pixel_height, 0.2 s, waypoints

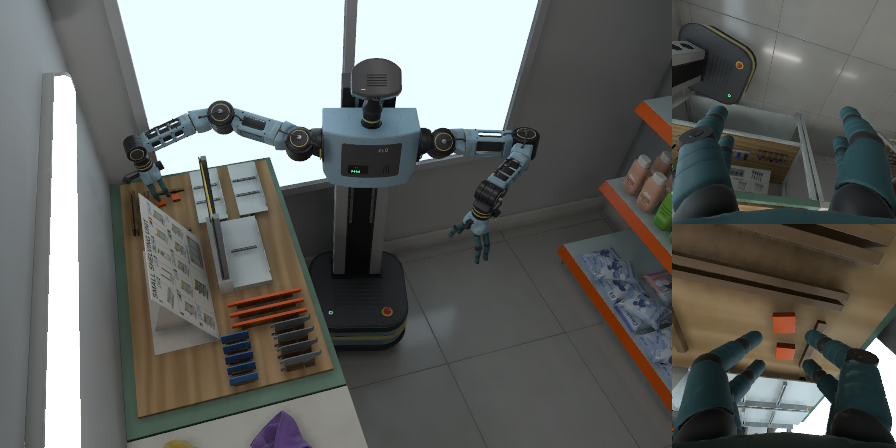R -598 1535 1588, 18 98 10, -48 -1 88, 43, tips 18 -30 131, 19 30 131, -19 29 132, -19 -30 131. L 463 1497 1318, -12 99 -7, 52 0 -86, 112, tips 19 66 131, 19 -66 131, -19 -66 131, -19 66 131. Base. Camera 1611, 2 73 68, 100 -2 0

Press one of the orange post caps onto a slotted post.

R161192064i500500500m500500500r500500500 L467244114i500501500m500500500r500500500 B500500500
